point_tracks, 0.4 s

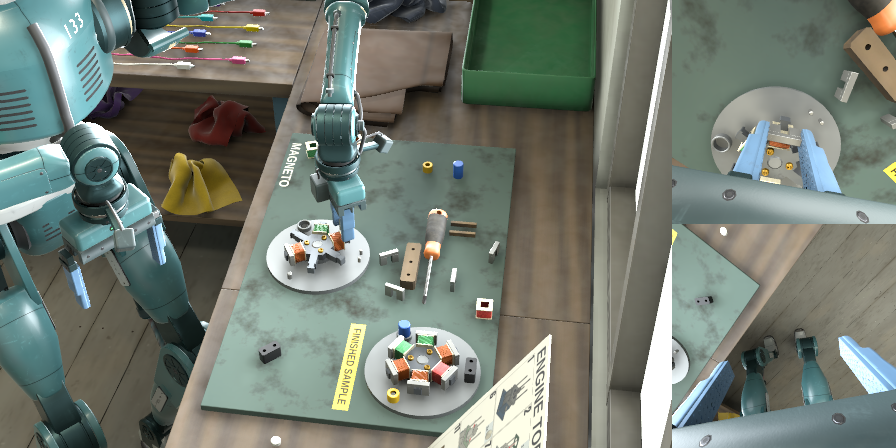R -289 70 1504, 5 74 67, -76 47 -46, 110. L 12 3 1839, 6 74 67, 34 62 -71, 31. Base. Camera 1301, -5 -74 -67
0: (103.0, 207.9, 1.424)
1: (159.9, 251.8, 1.534)
2: (78.2, 298.9, 1.475)
10: (337.9, 168.6, 1.758)
11: (347.7, 234.5, 1.821)
12: (337.0, 215.1, 1.857)
base: (0.000, 0.000, 0.000)

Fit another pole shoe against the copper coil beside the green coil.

10: (338.4, 171.4, 1.762)
11: (344.9, 231.1, 1.836)
12: (340.7, 223.6, 1.850)
